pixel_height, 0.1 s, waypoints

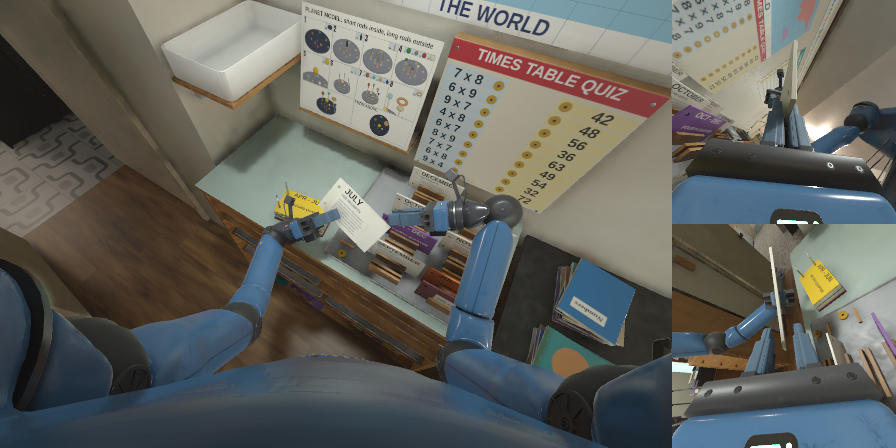R 147 569 370, -89 41 21, 43 59 68, 28. L 0 614 409, 84 -54 2, -40 -64 -66, 9. Base. Camera 821, 0 85 52, 100 0 0

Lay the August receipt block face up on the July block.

R420212230510497482496 L317207182474486508492 B500500500
